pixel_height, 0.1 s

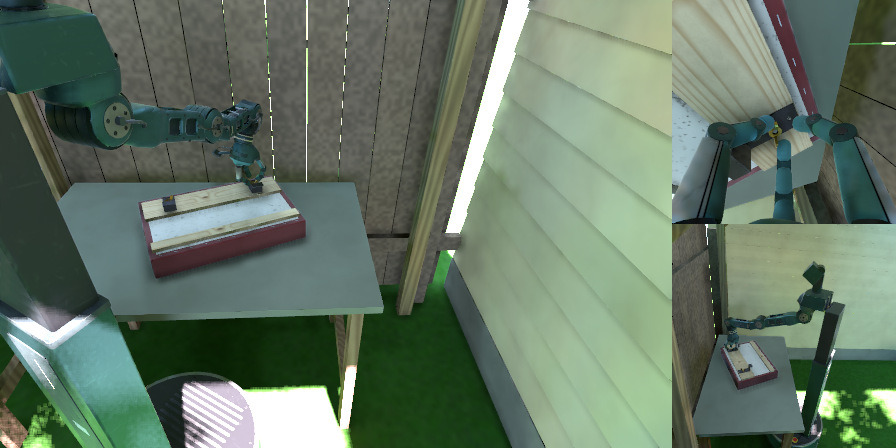R -269 705 1217, 8 96 26, 45 -27 85, 27, tips 0 -22 153, 18 11 152, -19 11 153. Base. Camera 819, 3 59 81, 100 -5 0

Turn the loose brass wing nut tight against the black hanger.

R252177114500554514501t500501499i500500500m500500500 B500500500
